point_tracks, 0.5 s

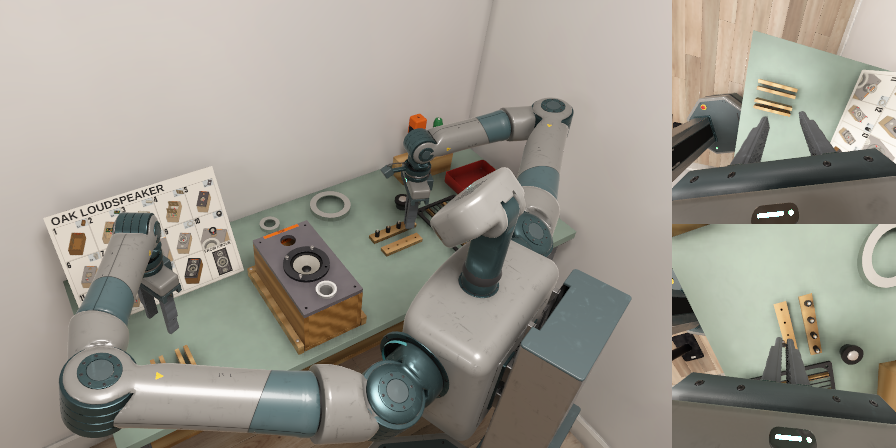R 205 -5 1626, -2 73 68, -13 -68 72, 8. L -374 204 1248, -2 73 68, -80 -42 43, 56. Base. Camera 1990, 2 -74 -68
0: (413.2, 188.0, 1.545)
1: (409.4, 224.5, 1.616)
2: (407.2, 217.8, 1.636)
10: (150.3, 280.6, 1.167)
11: (149.3, 309.4, 1.264)
12: (173.2, 326.6, 1.232)
base: (0.000, 0.000, 0.000)

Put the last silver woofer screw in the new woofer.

0: (383.3, 189.3, 1.436)
1: (382.3, 227.8, 1.509)
2: (377.1, 221.7, 1.526)
10: (150.1, 280.8, 1.167)
11: (149.0, 309.5, 1.264)
12: (172.9, 326.8, 1.232)
